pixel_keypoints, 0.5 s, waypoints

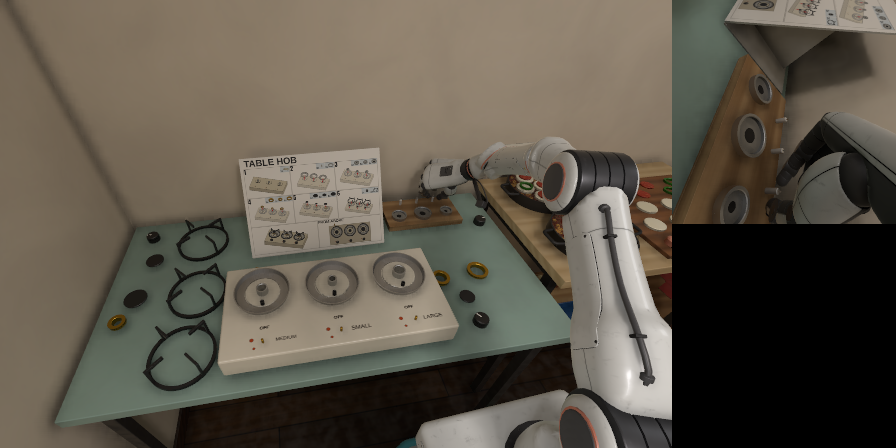R 349 -102 1175, 15 29 94, -96 -17 20, 7, tips 21 46 176, 22 87 178, 9 62 105, -14 57 93, -30 56 85. Base. Camera 762, 0 -74 -67

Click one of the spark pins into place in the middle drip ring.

R601437504598459504593457502t500504500i500496500m500500499r500500500l500500500 B500500500
